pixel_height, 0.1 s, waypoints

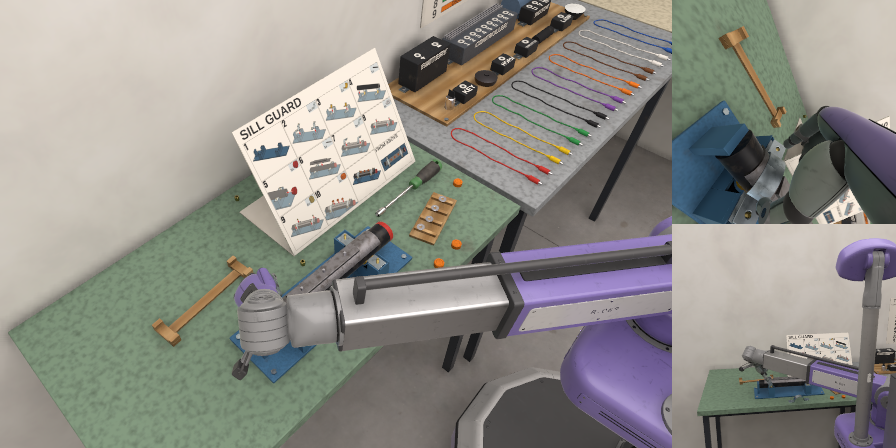R -129 823 520, 36 86 36, -71 0 70, 40, tips 15 7 122, 15 88 122, 6 36 87, -9 31 78, -18 32 70. Base. Camera 929, -2 75 66, 100 2 0

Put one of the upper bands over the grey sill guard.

R277309091500498500499t500500500i500500500m500500499r500500499l500500501 B500500500
